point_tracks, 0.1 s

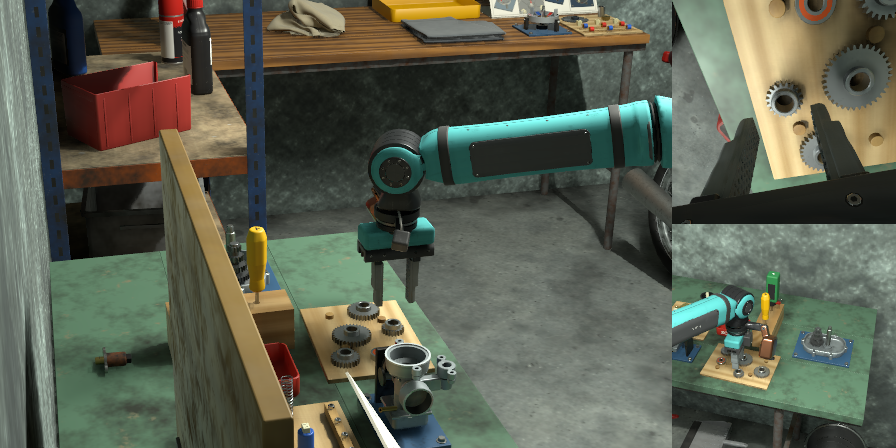R 92 113 1764, -1 92 40, -97 9 -23, 42. Base. Camera 1730, 0 -92 -39
0: (395.4, 224.6, 1.716)
1: (411.9, 292.4, 1.771)
2: (374.3, 296.7, 1.756)
base: (0.000, 0.000, 0.000)

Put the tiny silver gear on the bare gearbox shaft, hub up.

0: (394.6, 242.8, 1.728)
1: (411.1, 309.6, 1.783)
2: (373.7, 313.9, 1.769)
